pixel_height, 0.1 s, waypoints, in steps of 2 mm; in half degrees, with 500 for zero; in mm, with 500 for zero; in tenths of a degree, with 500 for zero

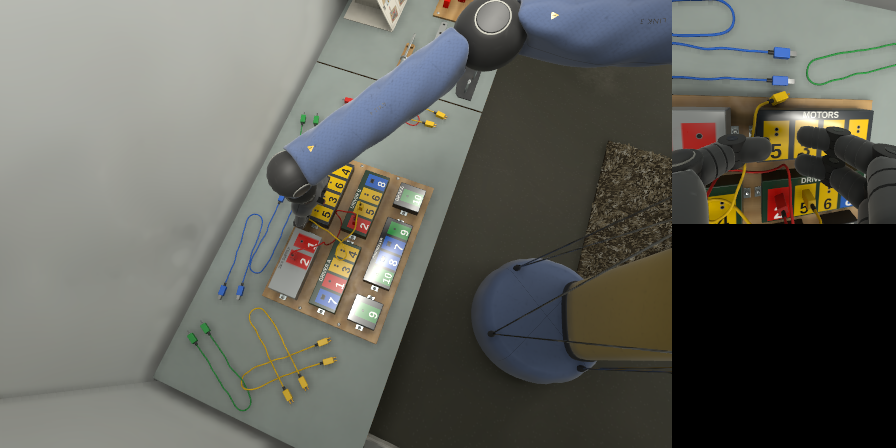R -121 1039 414, 0 97 24, 40 -21 89, 23, tips 0 -24 158, 15 22 160, -15 22 160. Base. Camera 2005, -5 95 32, 100 5 0

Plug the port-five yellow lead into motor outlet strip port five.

R309201487481501485501t500500500i500501500m500500500 B500501500
